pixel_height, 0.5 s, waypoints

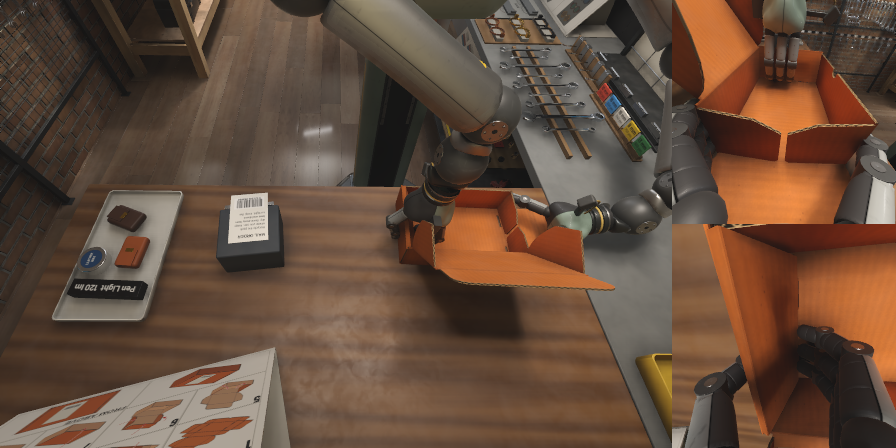R 167 584 328, -12 99 -1, 99 12 -3, 33, tips 0 -28 145, 23 23 146, 0 23 146, -23 21 147. L 377 572 338, -97 24 0, 0 0 100, 126, tips 0 85 138, 23 -87 139, 0 -84 139, -23 -84 140. Base. Camera 612, 1 86 52, 100 -2 0

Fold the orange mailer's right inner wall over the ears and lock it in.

R407234027500500500467t500534485i500482495m500483494r500483493 L507228038501500500500t500477509i500502501m500519507r500520507 B500500500
